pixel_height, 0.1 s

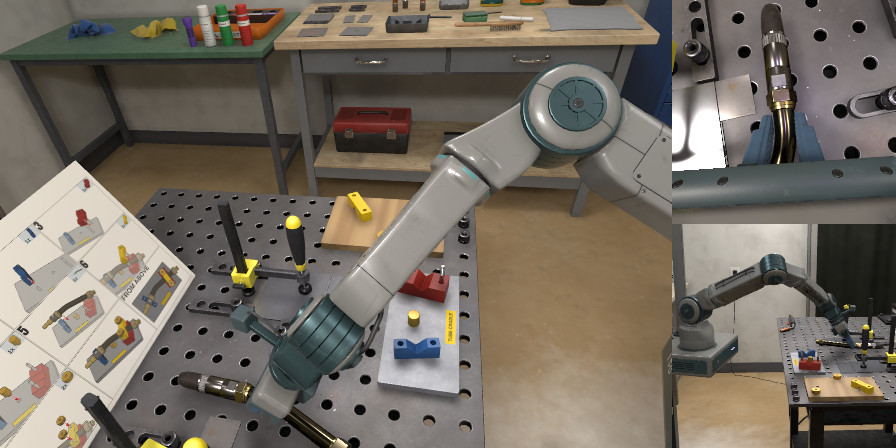R -159 596 361, -52 84 18, 33 0 94, 22. Base. Camera 626, -5 62 78, 100 8 0

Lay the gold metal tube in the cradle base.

R260374076500492500479 B500500500
